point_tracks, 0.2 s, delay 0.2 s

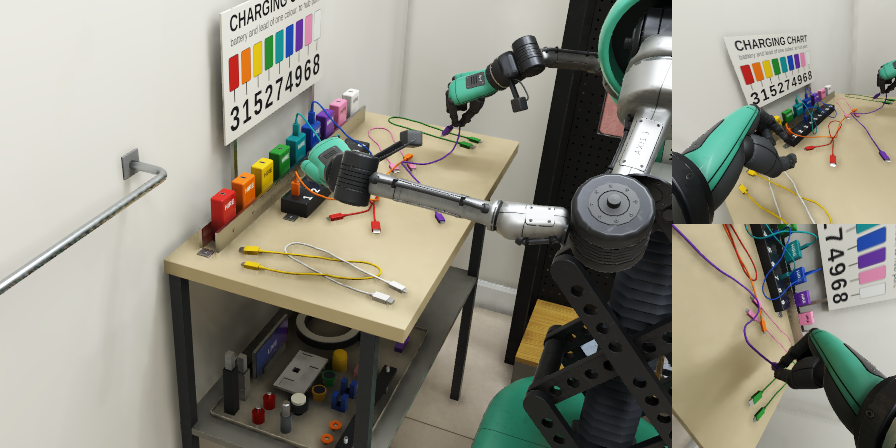R 266 -222 1721, -3 51 86, -100 -6 0, 0, tips 16 41 125, 18 52 126, 6 45 62, -10 43 56, -22 42 51. L 16 -72 1297, 16 39 91, 52 75 -41, 14, tips 15 -26 125, 15 -68 125, 6 -44 74, -10 -40 66, -22 -39 60. Base. Camera 744, 4 -87 -50
0: (467.9, 83.5, 1.617)
1: (462.9, 120.3, 1.721)
2: (453.6, 119.8, 1.721)
3: (0.016, 0.041, 0.125)
4: (0.018, 0.052, 0.126)
5: (0.006, 0.045, 0.062)
6: (-0.010, 0.043, 0.056)
7: (-0.022, 0.042, 0.051)
10: (332.9, 143.5, 1.188)
11: (350.3, 186.6, 1.290)
12: (339.1, 171.3, 1.304)
13: (0.015, -0.026, 0.125)
14: (0.015, -0.068, 0.125)
15: (0.006, -0.044, 0.074)
16: (-0.010, -0.040, 0.066)
17: (-0.022, -0.039, 0.060)
base: (0.000, 0.000, 0.000)

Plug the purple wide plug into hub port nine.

0: (469.1, 104.0, 1.609)
1: (465.6, 138.7, 1.713)
2: (456.3, 138.1, 1.714)
3: (0.017, 0.061, 0.117)
4: (0.020, 0.033, 0.118)
10: (332.9, 143.5, 1.188)
11: (350.2, 186.6, 1.290)
12: (339.2, 171.4, 1.304)
13: (0.015, -0.026, 0.124)
14: (0.015, -0.067, 0.125)
15: (0.007, -0.044, 0.074)
16: (-0.010, -0.040, 0.065)
